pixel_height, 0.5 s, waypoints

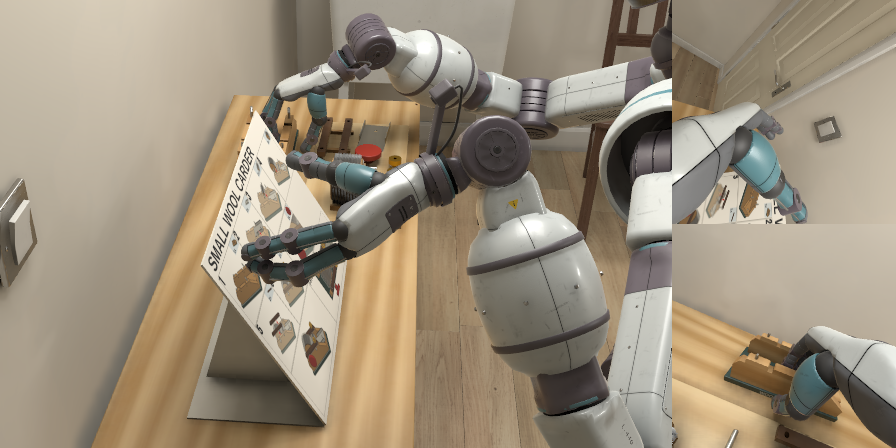R -89 868 1612, -18 97 -17, -98 -16 12, 34, tips 22 28 153, 30 82 154, 6 83 153. L -65 571 900, -92 15 37, 30 -36 89, 119, tips 21 13 152, 30 -130 154, 6 -130 154. Base. Camera 923, 0 55 83, 100 0 0

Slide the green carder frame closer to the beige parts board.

R291137063500500500507t500496500i500507500m500505500 L279206353500500500500 B500500500
